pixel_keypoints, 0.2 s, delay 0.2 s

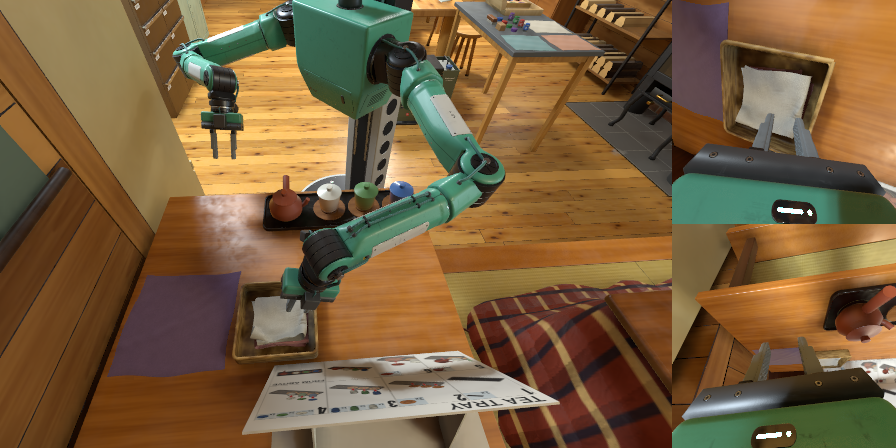R -338 -209 920, -4 97 26, 99 1 14, 41. L -85 185 684, -33 63 70, 94 15 31, 29. Base. Camera 725, 2 -65 -76

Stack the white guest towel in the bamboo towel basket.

R386333500378395500399396500 L444569438456616446430616454 B500500500
